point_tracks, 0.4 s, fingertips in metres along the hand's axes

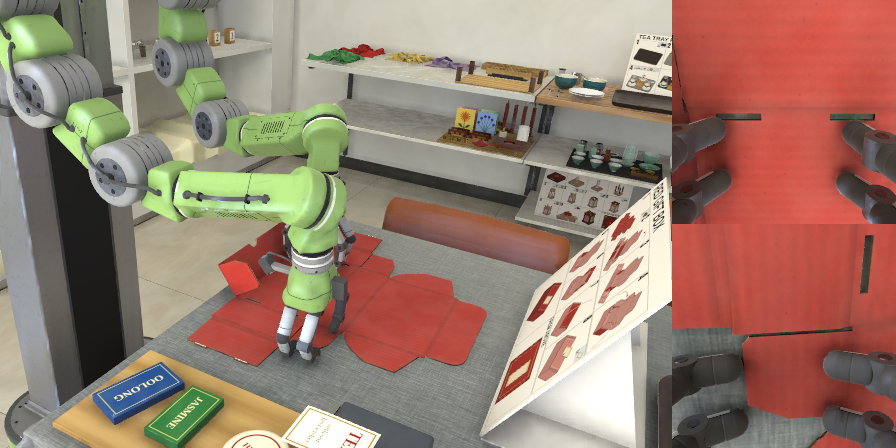R -34 183 907, -1 85 52, 44 -46 77, 43, tips 18 -30 131, 18 30 131, -18 30 131, -18 -30 131. L -36 64 1129, -7 91 42, 89 25 -39, 71, tips 19 43 145, 18 -44 145, -18 -42 145, -18 43 145. Base. Camera 551, 6 -91 -42
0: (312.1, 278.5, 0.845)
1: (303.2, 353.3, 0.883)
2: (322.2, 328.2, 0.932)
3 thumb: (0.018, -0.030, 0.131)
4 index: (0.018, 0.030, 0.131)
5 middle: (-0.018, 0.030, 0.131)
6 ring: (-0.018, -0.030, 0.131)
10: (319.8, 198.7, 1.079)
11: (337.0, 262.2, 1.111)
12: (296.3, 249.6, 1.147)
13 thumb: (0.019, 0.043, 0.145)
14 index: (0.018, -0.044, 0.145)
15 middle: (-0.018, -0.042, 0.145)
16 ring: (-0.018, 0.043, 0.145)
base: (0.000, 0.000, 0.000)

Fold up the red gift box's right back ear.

0: (314.2, 277.8, 0.849)
1: (305.4, 351.9, 0.888)
2: (324.2, 326.7, 0.937)
10: (318.9, 204.1, 1.084)
11: (332.8, 265.9, 1.119)
12: (298.9, 255.4, 1.149)
14 index: (0.018, -0.039, 0.146)
15 middle: (-0.018, -0.042, 0.146)
16 ring: (-0.018, 0.051, 0.146)
